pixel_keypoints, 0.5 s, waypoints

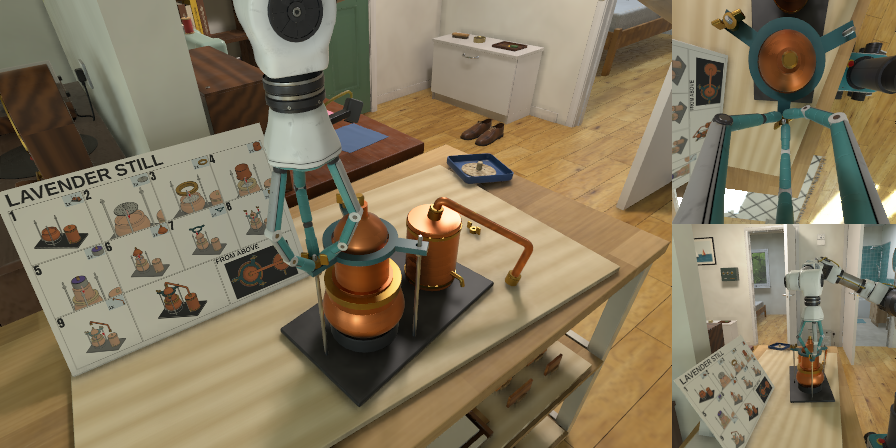R -26 43 542, 7 81 58, 27 55 -79, 10, tips 0 -11 197, 10 -1 197, -10 9 198. Base. Camera 1329, -7 -81 -58

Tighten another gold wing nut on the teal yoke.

R468427496475537500482562493t500499500i501500500m500500500 B500500500
